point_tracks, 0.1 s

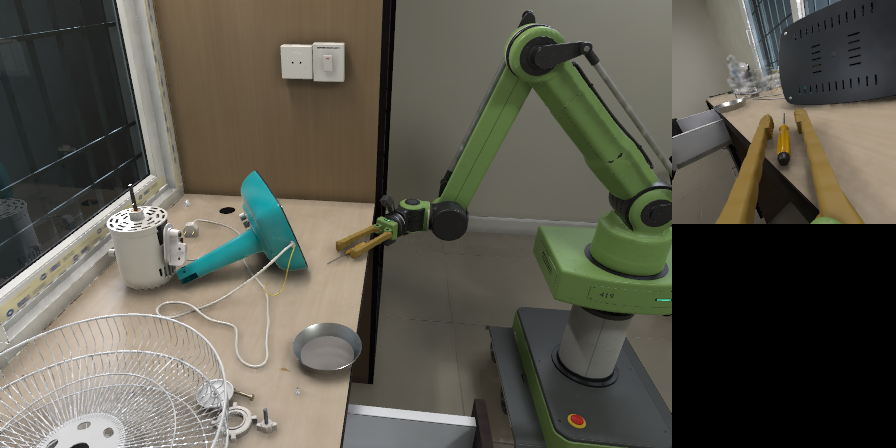R 31 59 1160, -71 32 -63, -71 -32 63, 33. Camera 606, 0 -89 -46
0: (379.2, 230.8, 1.235)
1: (355.5, 251.0, 1.143)
2: (339.9, 243.4, 1.177)

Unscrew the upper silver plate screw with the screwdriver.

0: (379.2, 231.5, 1.235)
1: (355.5, 251.7, 1.143)
2: (339.9, 244.1, 1.176)
